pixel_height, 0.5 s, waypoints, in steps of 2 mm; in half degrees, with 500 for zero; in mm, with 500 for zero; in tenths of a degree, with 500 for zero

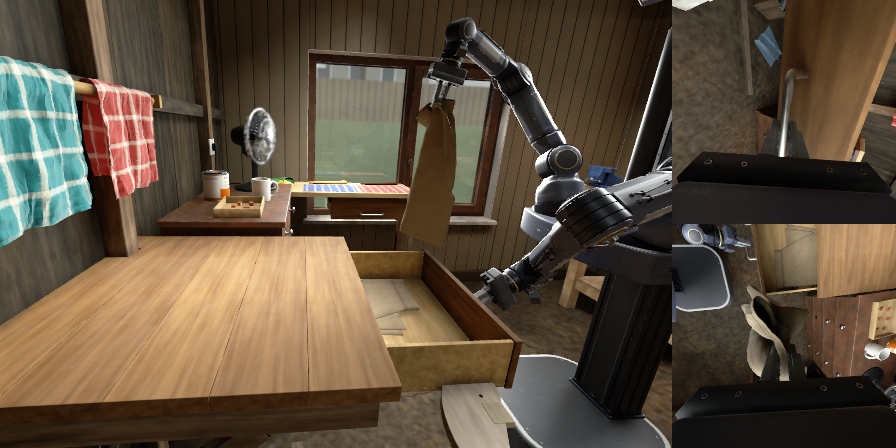R 333 -95 1112, -21 98 -2, -97 -21 -8, 10. L 398 468 795, -82 57 -8, -56 -82 -6, 12. Base. Camera 1156, 1 28 96, 100 -4 0

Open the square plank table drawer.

R436104626500500500495 L479305345499500499489 B500500500
